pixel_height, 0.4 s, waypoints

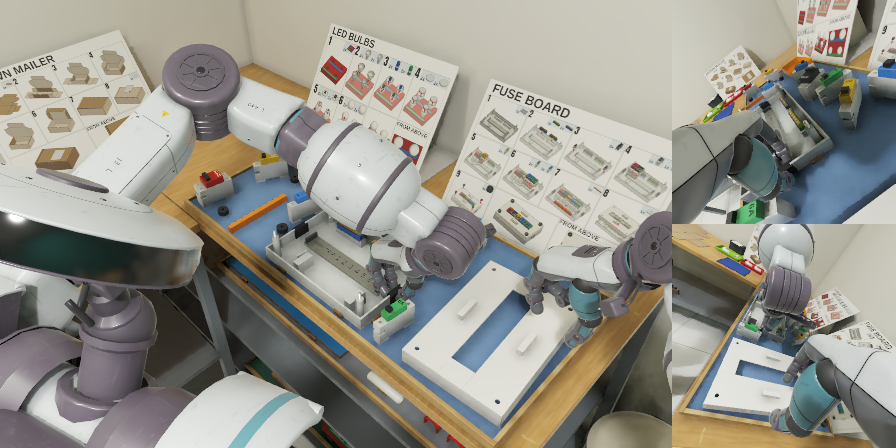R 287 663 536, 0 100 -1, -47 0 88, 30, tips 21 23 153, 22 93 155, 9 54 92. L 67 782 714, -5 100 2, 65 5 -75, 10, tips 22 -43 153, 33 -74 154, 9 -72 154. Camera 824, -4 65 76, 100 6 0

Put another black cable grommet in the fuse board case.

R554318161500500500499t500500500i500500500m500500500 L395280070498500500511t500506500i500494500m500493500
